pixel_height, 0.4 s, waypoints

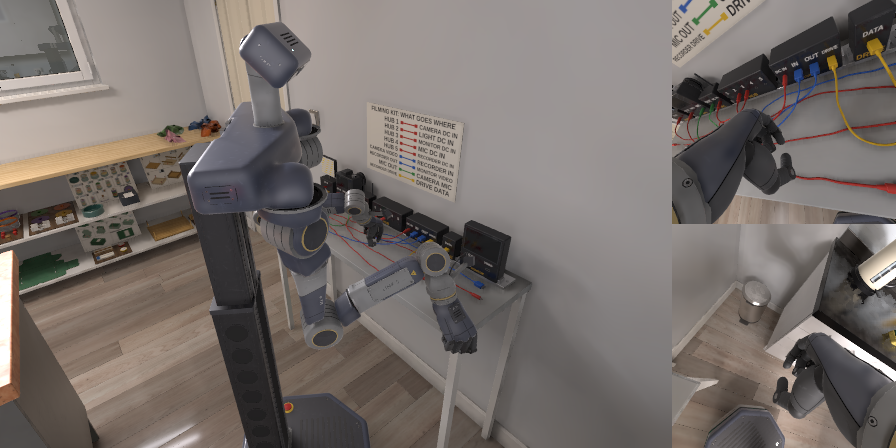R 252 725 662, -5 97 22, 51 21 -83, 6, tips 17 32 106, 18 62 108, 6 43 74, -10 40 66, -22 39 59. L 108 766 1179, 3 99 -10, -49 -7 -87, 6, tips 18 -32 107, 18 -62 108, 7 -43 74, -10 -40 66, -21 -39 60. Base. Camera 835, -2 49 87, 100 5 0

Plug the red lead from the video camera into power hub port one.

R453342109500500500499t499500500i500500500m500500500r500500499l500500500 L386262057505545496500t500500500i500501500m500500499l500500500 B500500500
